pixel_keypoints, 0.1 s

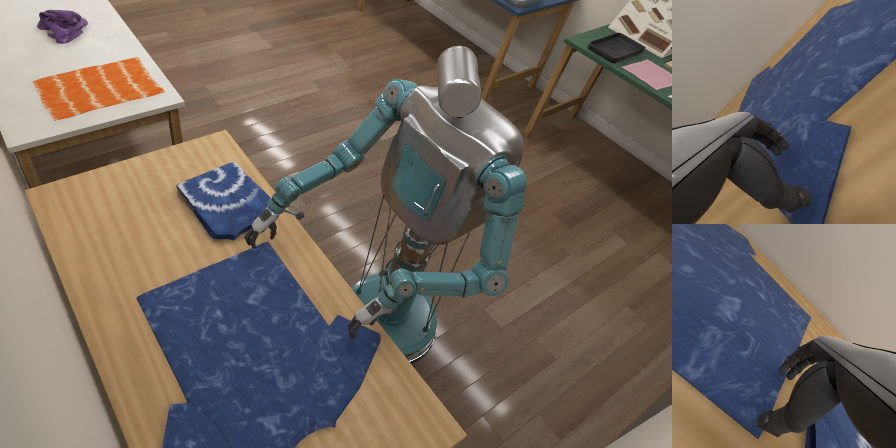R -264 60 1840, -12 66 74, -81 36 -45, 61, tips 15 9 125, 21 85 125, 4 85 125. L 86 335 1651, -12 66 75, 82 -36 45, 61, tips 15 -9 125, 21 -85 125, 4 -85 125. Base. Camera 1504, 12 -66 -75

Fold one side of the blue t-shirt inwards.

R427496509435523507417533510t500501500i500498500m500499500 L531629511533650509516665512t500498500i500502500m500502500 B500500500
